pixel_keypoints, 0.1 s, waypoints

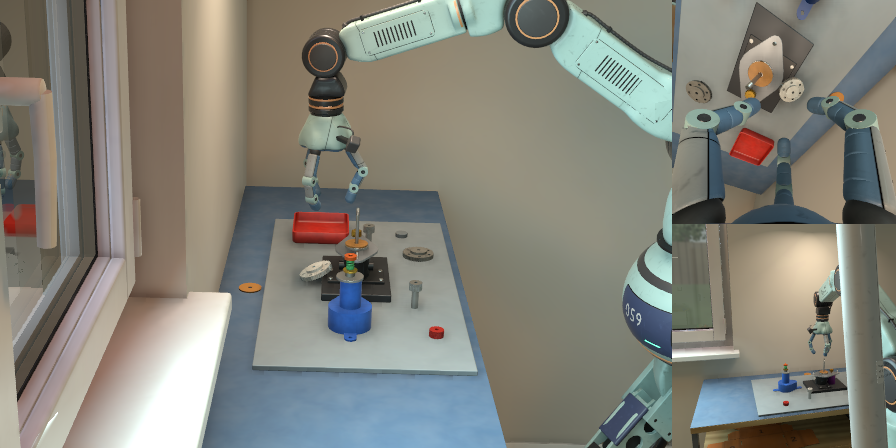R -15 -49 1948, 1 94 34, -100 1 0, 61, tips 0 -39 146, 33 19 147, -33 19 147. Base. Camera 781, 3 -94 -34

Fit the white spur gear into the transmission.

R475402512491509495463491528t500500500i500500500m500500500 B500500500
